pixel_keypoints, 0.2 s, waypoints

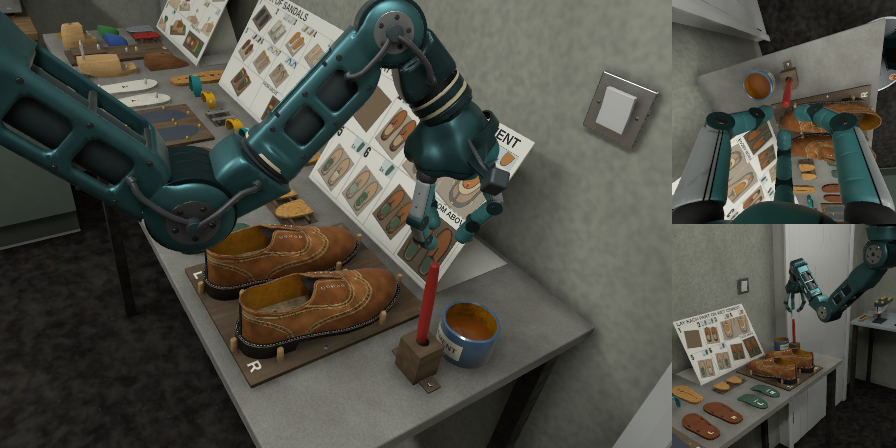R 127 6 641, 3 80 59, -97 -11 20, 29, tips 0 -24 152, 20 11 153, -20 11 153. Base. Camera 1521, 9 -81 -59

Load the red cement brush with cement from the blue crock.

R609400522623532519579524521i501500501m499500501
